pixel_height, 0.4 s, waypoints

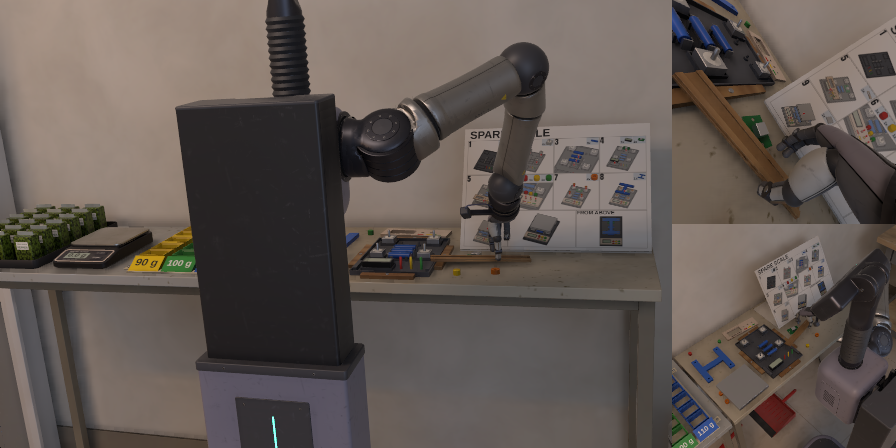R 316 525 1668, 1 100 5, 10 -5 99, 44, tips 13 11 104, 20 67 106, 6 68 106, -8 34 55. Base. Camera 550, -2 25 97, 100 8 0

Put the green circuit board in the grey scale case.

R497257010500500500484t500507500i500492500m500491500r500500500
